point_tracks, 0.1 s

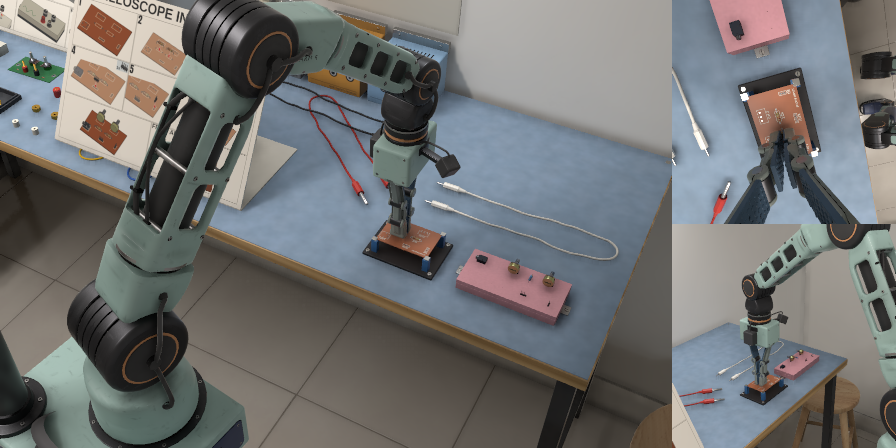R 104 0 1329, 1 72 69, -49 61 -63, 3. Base. Camera 1752, -1 -72 -69
0: (403.0, 165.0, 1.246)
1: (402.9, 218.5, 1.336)
2: (396.7, 227.1, 1.322)
base: (0.000, 0.000, 0.000)

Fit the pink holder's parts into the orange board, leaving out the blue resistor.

0: (403.1, 165.1, 1.247)
1: (405.0, 215.9, 1.341)
2: (394.5, 230.2, 1.318)
